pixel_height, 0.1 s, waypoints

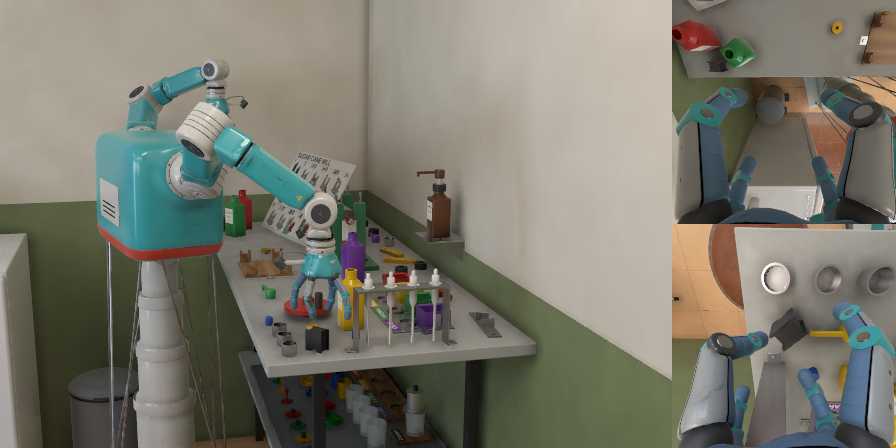R -32 558 1763, -1 100 0, 51 0 86, 46, tips 0 -30 123, 66 0 123, 0 30 123, -66 0 123. L -378 301 2749, -1 100 0, 85 1 -53, 94, tips 0 54 123, 54 0 123, 0 -54 123, -54 0 123. Base. Camera 646, 0 21 98, 100 0 0

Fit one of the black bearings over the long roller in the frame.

R317319063500500500501t500499500i500500500m500499500r500500500 L216137345500500499499t500500500i500500500m500500500r500500500 B501500500
